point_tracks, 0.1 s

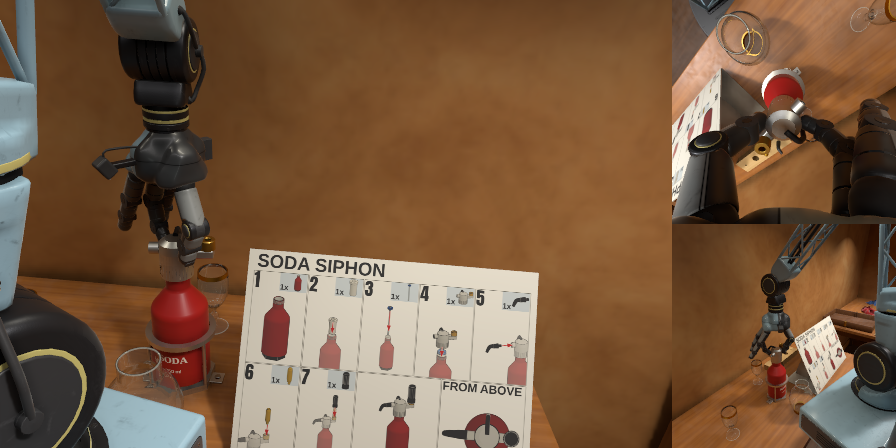R -240 27 783, -7 90 43, -69 -36 63, 41, tips 0 -34 175, 30 106 172, 0 30 177, -30 101 174. Camera 632, 7 -90 -43
0: (168.7, 165.1, 0.731)
1: (184.3, 249.1, 0.763)
2: (164.3, 233.6, 0.802)
3: (0.000, -0.034, 0.175)
4: (0.030, 0.106, 0.172)
5: (0.000, 0.030, 0.177)
6: (-0.030, 0.101, 0.174)

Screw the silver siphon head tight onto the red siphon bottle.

0: (168.4, 164.3, 0.730)
1: (179.5, 247.0, 0.766)
2: (168.7, 234.3, 0.799)
3: (0.000, -0.005, 0.165)
4: (0.030, 0.108, 0.170)
5: (0.000, -0.011, 0.159)
6: (-0.030, 0.098, 0.175)
